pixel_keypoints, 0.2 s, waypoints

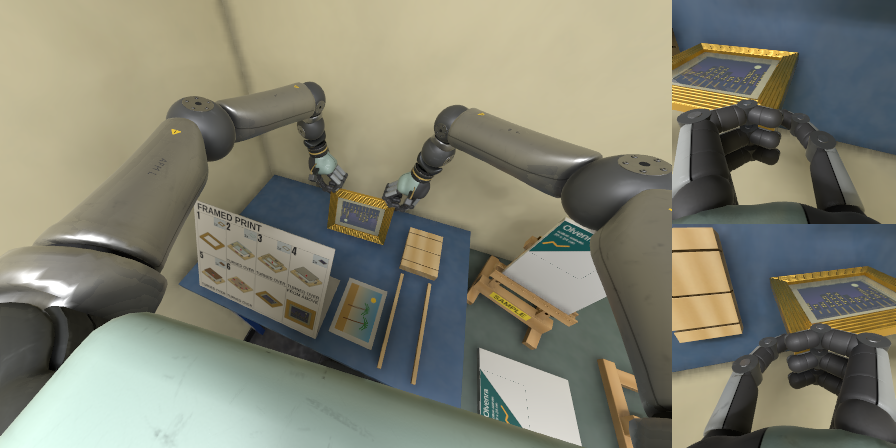R 205 -55 743, -20 54 82, -91 -41 5, 0, tips 0 1 144, 23 11 109, 0 11 109, -23 11 108. L -22 -123 793, 21 65 73, -92 -14 38, 0, tips 0 0 145, 23 -11 108, 0 -11 108, -23 -11 108. Base. Head 15 52. Camera 710, 0 -61 -79

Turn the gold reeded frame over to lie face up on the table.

R576433536562467541557463541t500514492i500500500m500500500r500501500 L489403530496441535501441535t500486491i500500499m500500500r500500501 B500500500 E500500
